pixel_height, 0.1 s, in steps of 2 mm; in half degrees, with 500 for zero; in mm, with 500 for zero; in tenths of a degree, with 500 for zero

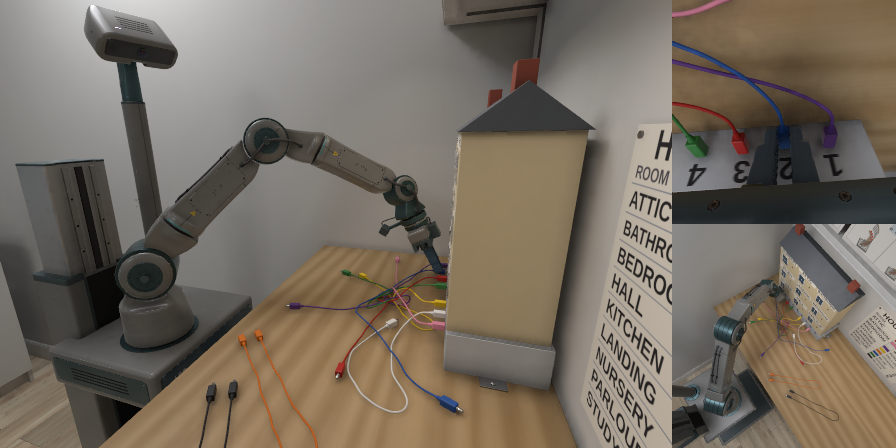R 260 345 815, 44 89 -15, 31 0 95, 11. Base. Camera 1268, 0 26 96, 100 2 0

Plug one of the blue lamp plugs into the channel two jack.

R441266461500500499489
